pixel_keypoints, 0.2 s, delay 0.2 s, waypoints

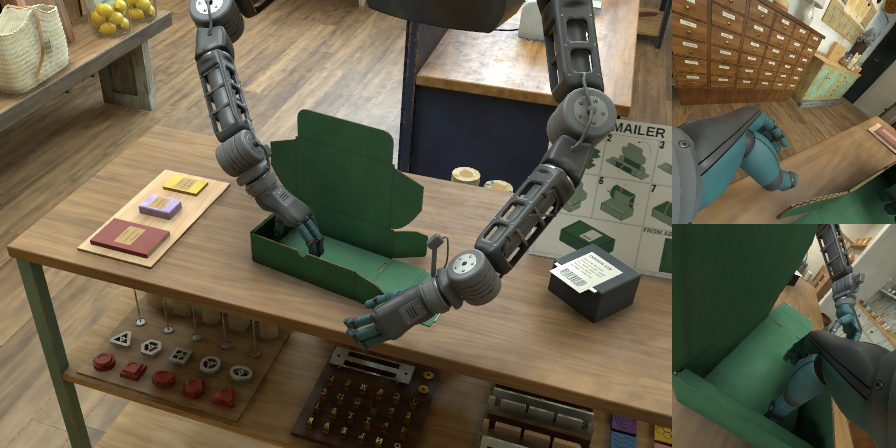R -82 41 1524, 3 81 58, 88 26 -40, 89, tips 15 -3 125, 21 100 126, 4 102 126, -12 102 122. L 45 162 1337, -58 15 80, 63 -54 55, 42, tips 15 -19 125, 21 -75 125, 4 -75 125, -12 -76 122. Base. Camera 1776, 1 -82 -57

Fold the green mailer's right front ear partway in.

R456476513441538510478557514t500505500i500497500m500497499r500500500 L567627500534617500513648499t500500500i500500500m499500500r500500500 B500500500
